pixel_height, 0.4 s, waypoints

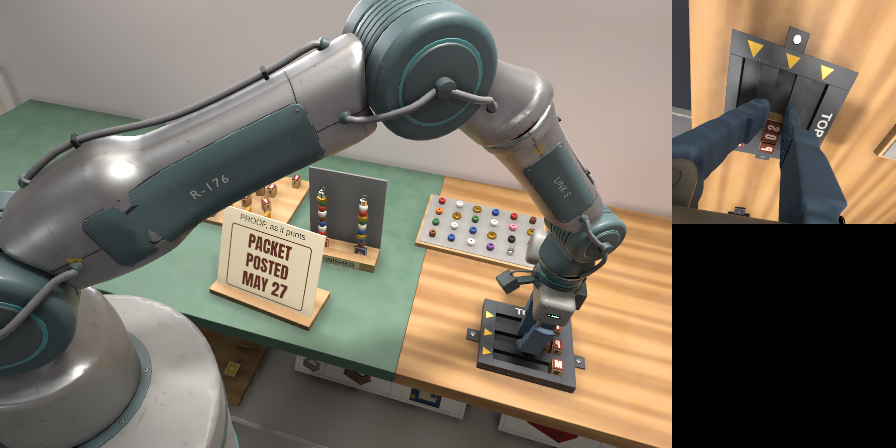R 336 655 491, 0 100 4, 30 -4 95, 19. Base. Camera 686, 1 65 76, 100 -2 0

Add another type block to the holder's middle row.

R531333031500500500496 B500500500
